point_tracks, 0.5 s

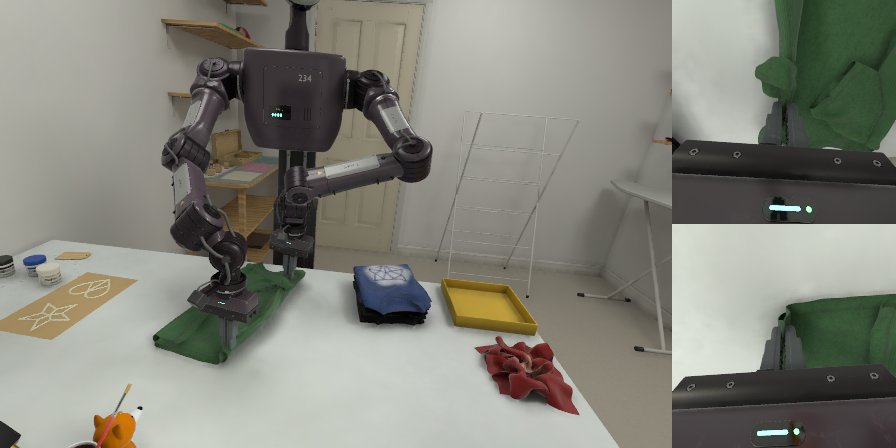R -229 252 733, -9 95 29, -95 -17 25, 3. L -135 142 979, -13 93 35, -95 -22 23, 4. Base. Camera 548, 7 -94 -34
0: (227.8, 290.5, 0.698)
1: (232.5, 342.1, 0.730)
2: (223.0, 339.4, 0.736)
10: (291.4, 234.3, 0.937)
11: (284.0, 271.7, 0.982)
12: (291.7, 273.8, 0.977)
base: (0.000, 0.000, 0.000)

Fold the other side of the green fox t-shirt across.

0: (216.2, 287.0, 0.704)
1: (221.3, 338.2, 0.736)
2: (213.0, 335.8, 0.741)
10: (277.9, 230.6, 0.946)
11: (271.8, 268.1, 0.990)
12: (278.4, 269.9, 0.986)
